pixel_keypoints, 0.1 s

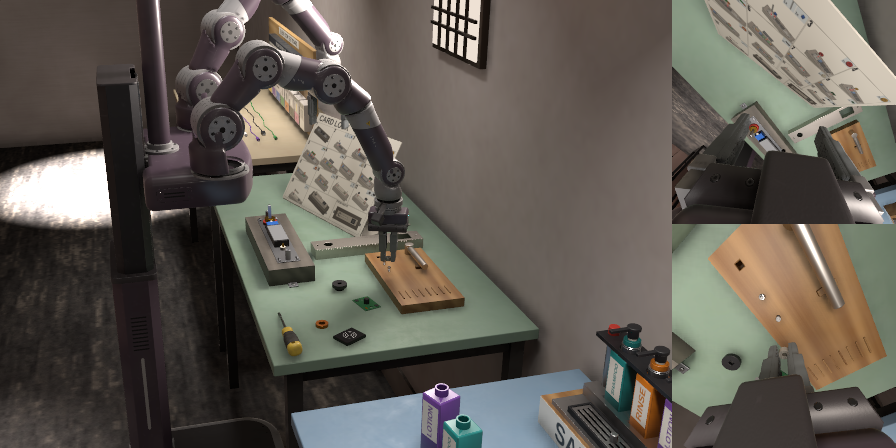R 131 78 2078, 2 93 38, 98 5 -17, 14. L -21 -293 2387, 0 93 37, 88 18 -44, 94. Base. Camera 938, 0 -93 -38

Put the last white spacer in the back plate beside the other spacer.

R526471504522538502531538505 L492285500509350500475343500 B500500500
